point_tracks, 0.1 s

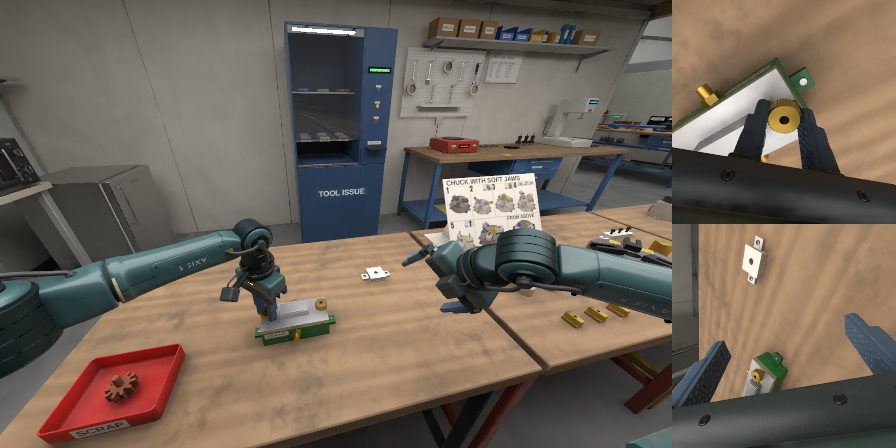R 195 128 479, -27 41 87, 62 76 -17, 110. L -166 210 537, 0 89 46, -84 -25 48, 28. Base. Camera 506, 0 -89 -46
0: (470.7, 270.7, 0.374)
1: (405.4, 259.1, 0.490)
2: (447.5, 308.2, 0.468)
10: (258.2, 271.2, 0.482)
11: (258.9, 306.4, 0.549)
12: (272.9, 315.2, 0.526)
base: (0.000, 0.000, 0.000)

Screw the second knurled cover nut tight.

0: (470.6, 270.6, 0.374)
1: (405.4, 259.1, 0.490)
2: (447.5, 308.2, 0.468)
10: (257.6, 271.1, 0.482)
11: (256.0, 305.9, 0.551)
12: (275.9, 315.8, 0.524)
